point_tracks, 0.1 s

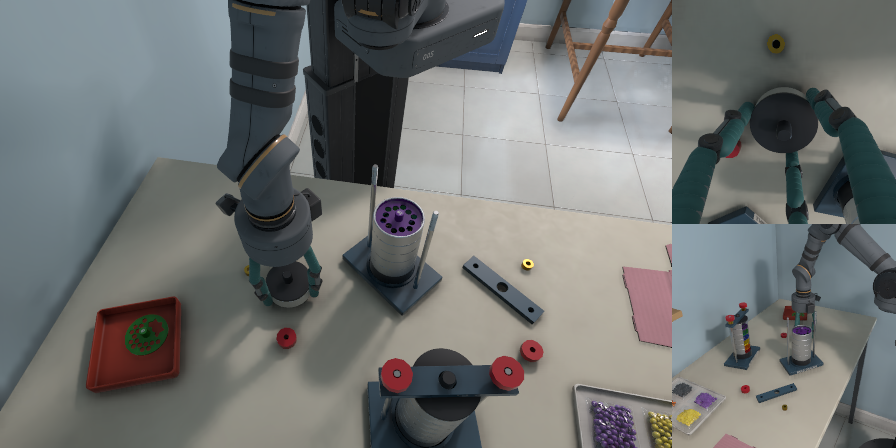R -80 100 710, 2 59 81, -19 -79 58, 74. Base. Camera 657, -2 -59 -81
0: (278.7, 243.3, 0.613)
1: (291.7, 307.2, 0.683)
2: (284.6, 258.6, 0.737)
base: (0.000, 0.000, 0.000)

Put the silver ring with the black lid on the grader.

0: (277.7, 234.5, 0.595)
1: (290.6, 298.1, 0.668)
2: (284.2, 254.1, 0.717)
